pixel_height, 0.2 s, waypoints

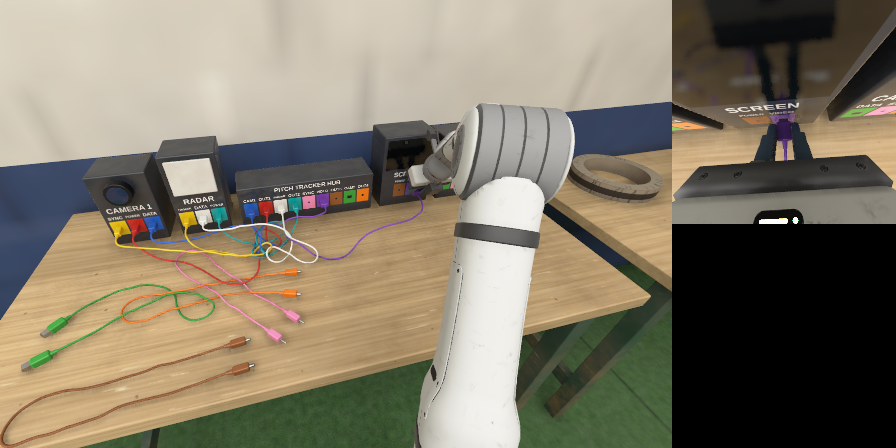R 223 470 767, -15 79 60, 97 0 25, 20. Base. Head -12 38. Camera 530, 0 61 79, 100 0 0

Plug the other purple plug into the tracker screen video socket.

R413187059502500501480 B500500500 E500500
